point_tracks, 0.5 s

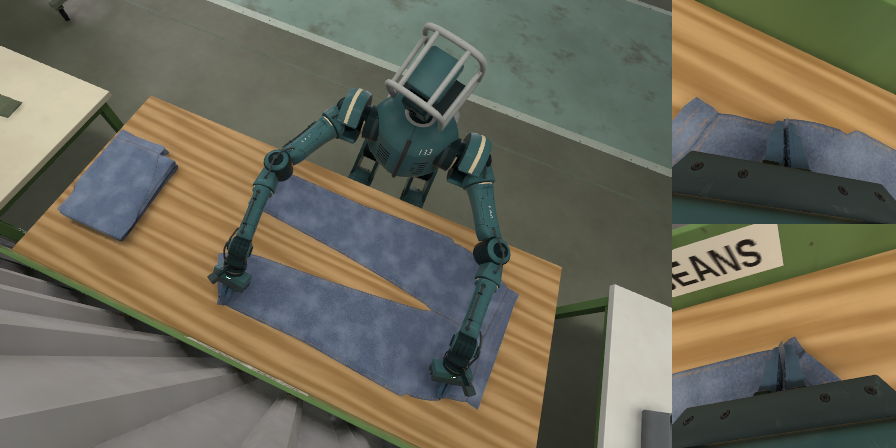R -362 244 1053, -36 83 43, -90 -44 9, 6. L 323 524 996, -17 87 45, -98 -19 -1, 4. Base. Camera 1112, 8 -38 -92
0: (232.7, 269.6, 1.002)
1: (228.0, 299.4, 1.052)
2: (221.2, 295.8, 1.055)
10: (452.3, 366.1, 0.941)
11: (435.5, 391.4, 0.996)
12: (443.2, 392.8, 0.996)
base: (0.000, 0.000, 0.000)

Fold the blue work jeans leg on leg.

0: (233.2, 261.0, 0.975)
1: (228.2, 292.0, 1.026)
2: (221.6, 288.6, 1.028)
10: (459.4, 360.6, 0.916)
11: (441.9, 387.3, 0.969)
12: (448.4, 388.7, 0.969)
